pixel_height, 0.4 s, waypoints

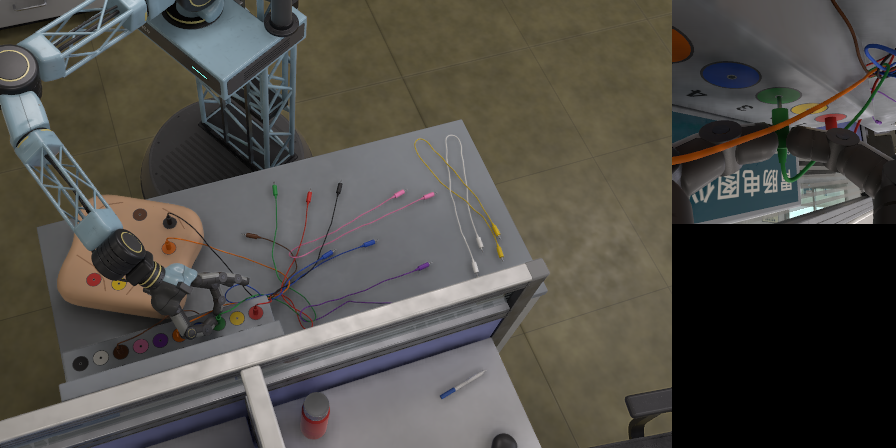R -166 1678 662, 70 69 -21, 36 -8 93, 5, tips 0 -16 158, 30 95 176, 0 12 161, -30 97 175. Base. Camera 1811, 5 88 48, 100 -6 0

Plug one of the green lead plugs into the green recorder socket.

R215317128501500501495t500509495i500507497m500486492r500505497 B500500500
